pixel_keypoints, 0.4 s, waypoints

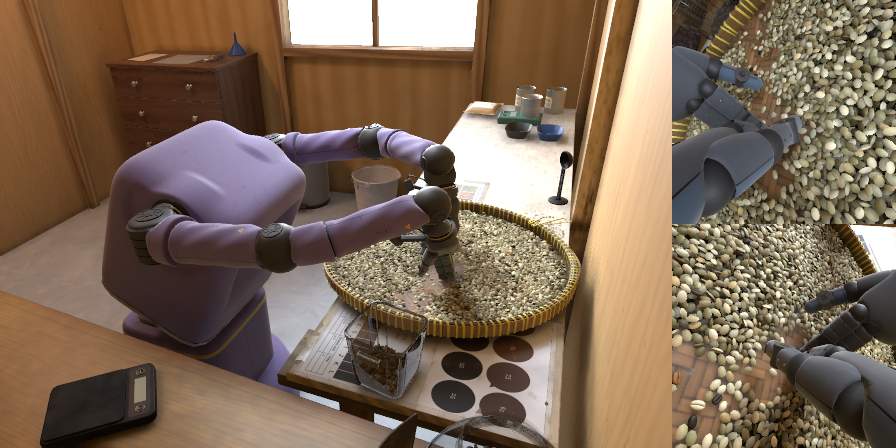R 222 125 1027, 21 97 10, 28 -16 95, 23, tips 62 75 74, 26 113 100, 7 113 100. L 257 50 1161, 36 65 67, 14 -75 65, 23, tips 63 -75 73, 26 -114 100, 7 -114 100. Camera 649, -5 -88 -48

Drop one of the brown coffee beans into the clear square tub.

R595504502606593499607583505t500500500i500500500m500500500 L597480498609523496609542500t500500500i500501500m500500500
